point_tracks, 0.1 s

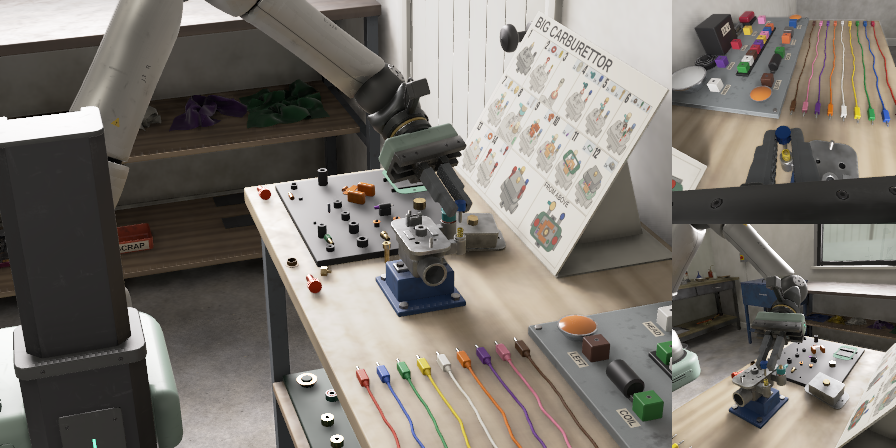R 165 -27 1537, 46 76 -46, -86 25 -44, 13. Camera 1649, -3 -90 -44
0: (412.8, 139.7, 1.592)
1: (465.2, 200.6, 1.545)
2: (445.4, 206.5, 1.530)

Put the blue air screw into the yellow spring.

0: (412.9, 141.5, 1.593)
1: (464.2, 202.8, 1.545)
2: (446.5, 208.1, 1.532)
